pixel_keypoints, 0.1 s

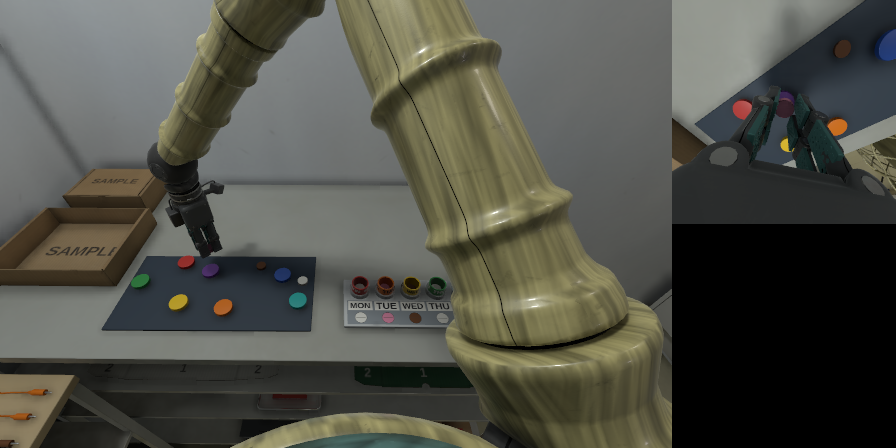R -314 49 743, 0 74 68, 64 52 -56, 21. Base. Head -24 42. Camera 639, 0 -74 -67

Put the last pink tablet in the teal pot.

R379474494389525492396537497 B500500500 E501500
